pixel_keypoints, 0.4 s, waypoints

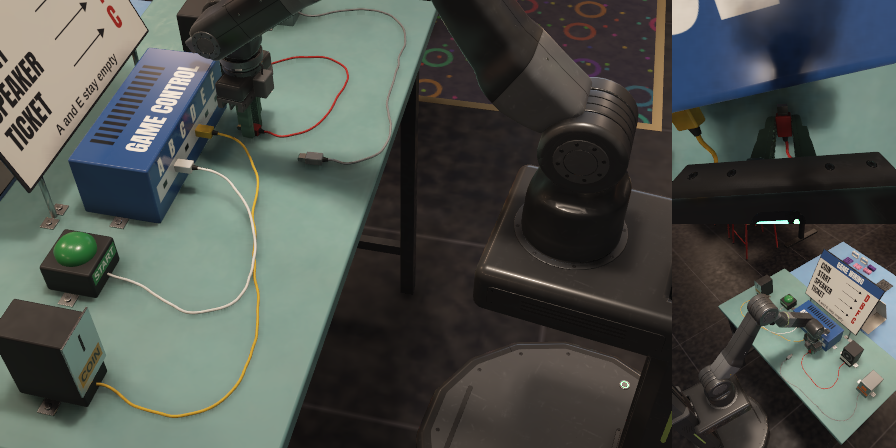R -143 -167 1518, 5 71 71, 39 -67 64, 18. Base. Camera 966, -5 -70 -71

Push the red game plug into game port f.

R406261496412354501417343493
